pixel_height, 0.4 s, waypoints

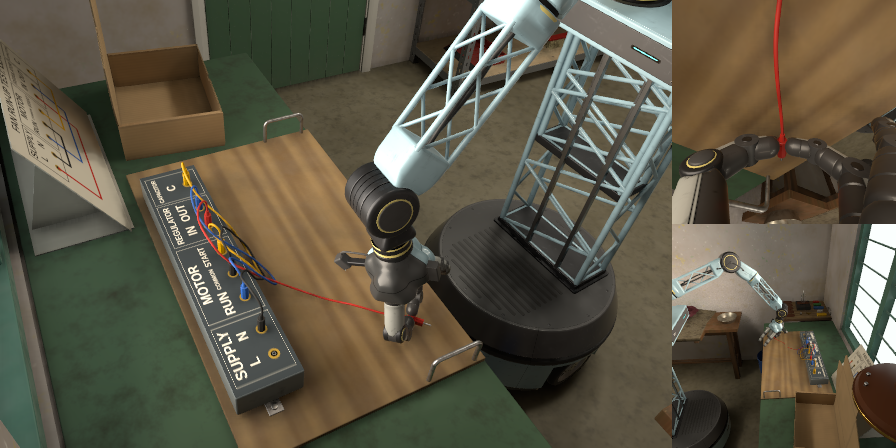R 183 819 595, 30 95 -2, 35 -9 93, 6, tips 0 -18 157, 30 113 166, 0 11 160, -30 114 165. Camera 847, 5 71 70, 100 -7 0

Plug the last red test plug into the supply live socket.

R410307058484502520494t500505498i500494504m500491495r500497503
